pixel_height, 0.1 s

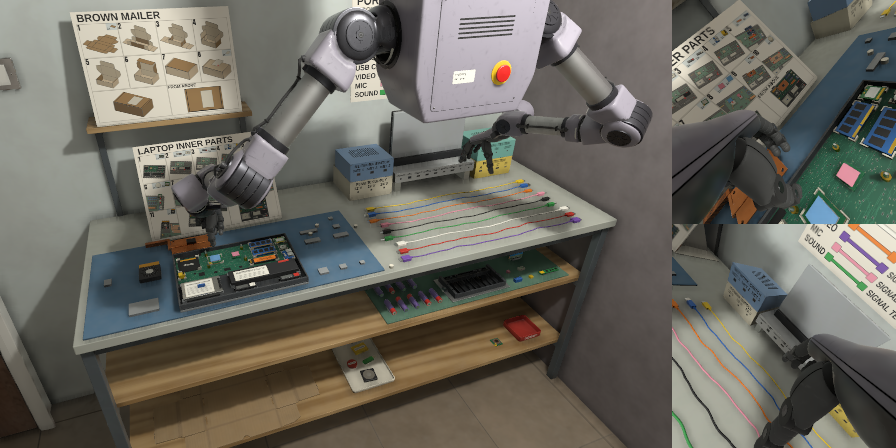R 472 642 1454, 0 100 0, -59 0 81, 96, tips 15 -12 123, 26 105 124, 5 106 125, -16 106 122, -40 102 103. L -353 748 1171, 2 100 -2, -1 -2 -100, 47, tips 15 -17 124, 23 -77 126, 5 -81 126, -11 -40 66, -27 -38 59. Base. Camera 814, 0 52 86, 100 0 0

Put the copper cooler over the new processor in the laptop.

R476163173t500500500i500500500m500500500r500500500 L200232065501481502488t500495500i500505500m500508500r500500500l500500500 B500500500
